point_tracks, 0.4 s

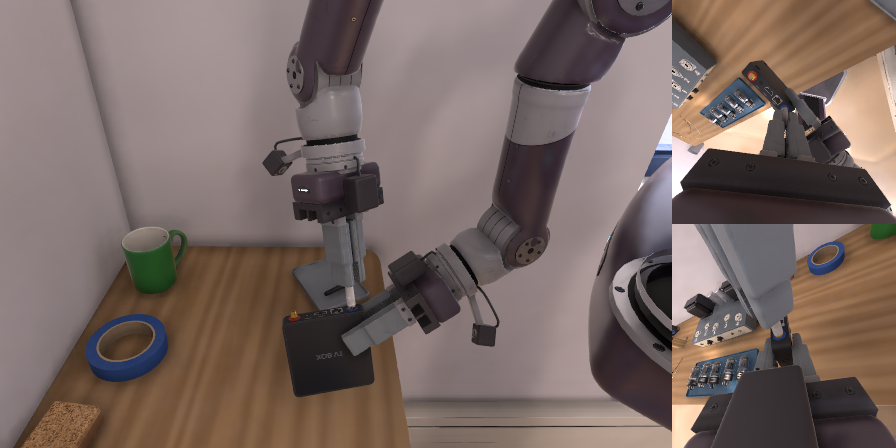R 22 133 553, -84 54 5, -10 -24 96, 25. L 14 57 532, 12 96 24, 72 -25 64, 8. Camera 553, 3 -84 -54
0: (437.2, 279.7, 0.547)
1: (355.6, 341.9, 0.532)
2: (350.6, 324.3, 0.575)
10: (334.7, 169.4, 0.504)
11: (355.2, 267.9, 0.541)
12: (338.5, 275.4, 0.523)

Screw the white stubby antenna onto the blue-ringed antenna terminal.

0: (437.4, 279.6, 0.547)
1: (355.1, 339.8, 0.536)
2: (351.1, 326.0, 0.570)
10: (335.6, 169.0, 0.504)
11: (358.7, 266.4, 0.544)
12: (335.3, 276.7, 0.519)
